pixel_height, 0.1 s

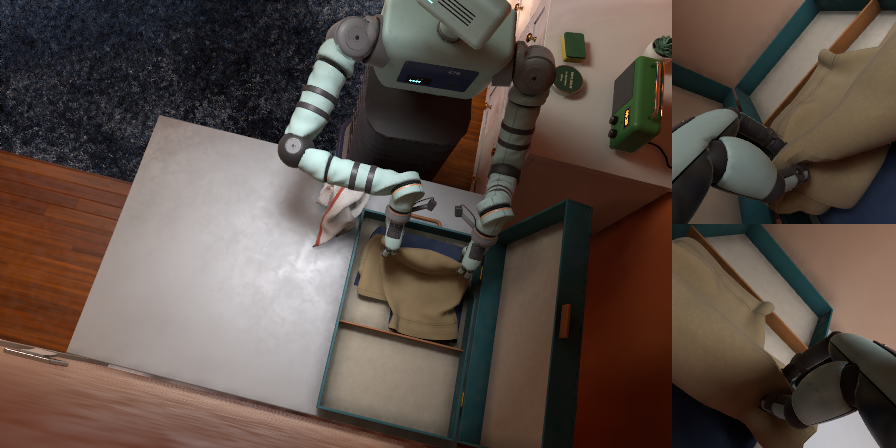R 236 1375 394, 0 100 -1, -26 -1 -97, 1, tips 17 32 104, 18 48 106, 2 45 104. L 426 1375 345, 0 100 -1, 26 1 97, 1, tips 20 -35 103, 18 -50 106, 3 -46 103. Base. Camera 1495, 6 95 31, 100 -7 0

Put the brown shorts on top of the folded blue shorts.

R390243112500500500499t501530484i498478489m501492496 L461262112501500500499t497473485i498521491m500506497
